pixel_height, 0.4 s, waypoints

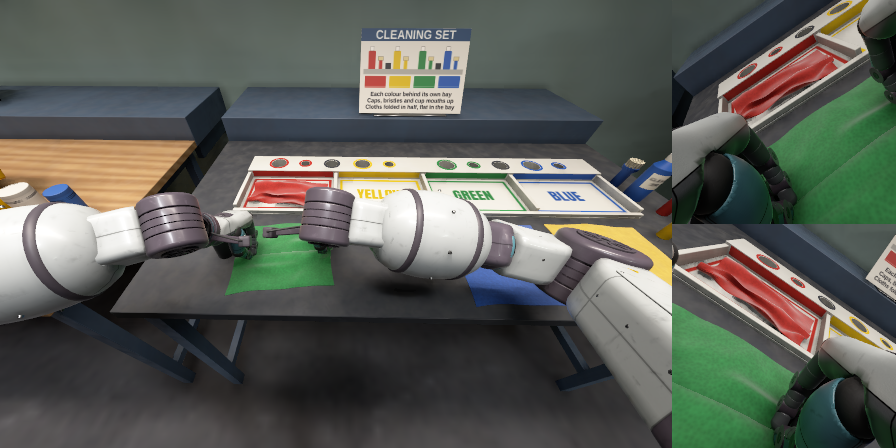R -33 484 388, 0 100 1, 2 -1 100, 0, tips 21 54 150, 30 67 153, 6 69 152. L -221 483 369, 1 100 1, -1 1 -100, 0, tips 21 -56 150, 29 -68 153, 6 -66 152. Base. Head 0 46. Camera 502, 0 72 70, 100 0 0

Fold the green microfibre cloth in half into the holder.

R322245023501500500500t502511496i500492497m500498499 L247251023499500501500t502489496i500510497m500502499 B500500500 E500500
